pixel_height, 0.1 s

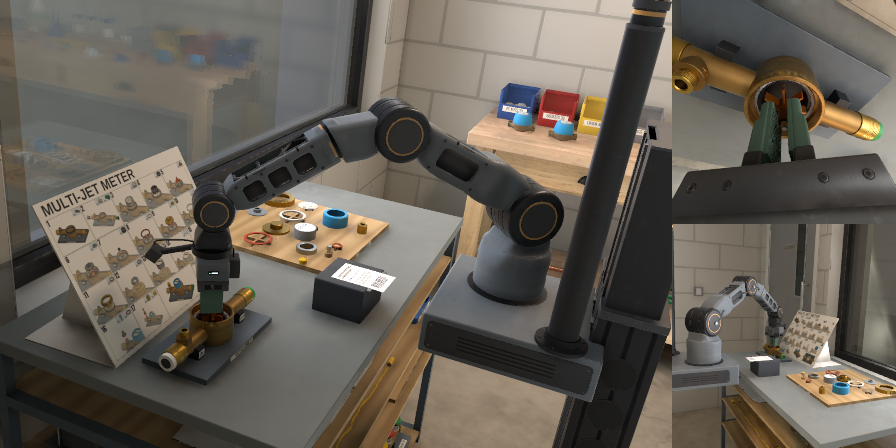R -166 611 1044, 0 100 1, -23 -1 97, 11. Base. Camera 694, 4 38 92, 100 -10 0

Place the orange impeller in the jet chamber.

R210305077500500500497 B500500500
